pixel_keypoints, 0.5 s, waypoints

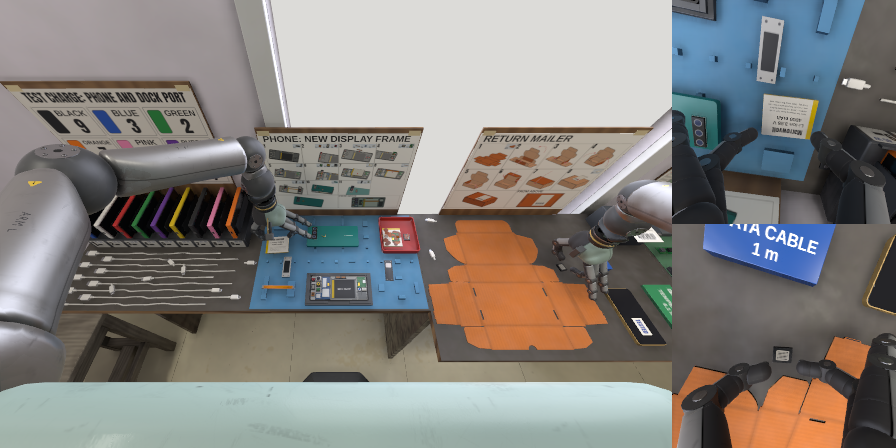R 694 124 776, 12 57 81, 34 74 -58, 25, tips 0 -22 129, 23 99 133, 0 20 131, -23 102 129. L -185 35 806, 1 59 81, -99 9 -5, 61, tips 0 40 145, 23 -103 129, 0 -38 147, -23 -103 129. Base. Head 0 54. Camera 724, 0 -59 -81

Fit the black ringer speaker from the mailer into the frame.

R747534532719556523726572529t500500500i500504497m500500500r500499500 L432479500425517500454514500t500499500i500500500m500499500r500500500 B500500500 E501500
